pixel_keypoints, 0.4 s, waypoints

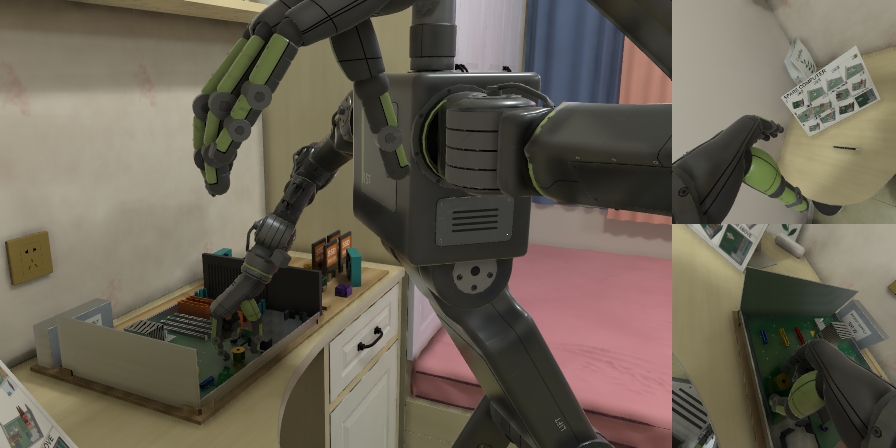R -177 232 1078, 15 98 14, -93 18 -32, 22, tips 15 21 124, 15 73 125, 6 43 74, -10 40 66, -22 39 60. L -16 -37 376, 0 97 26, 97 -6 24, 96, tips 15 12 123, 21 -106 124, 4 -106 125, -13 -107 122, -28 -104 102. Base. Camera 531, -1 -97 -25

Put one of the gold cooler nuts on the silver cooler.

R400595487412687490393686506t501499500i500500500m500500500r500500500l500500500 L471126497 B500500500
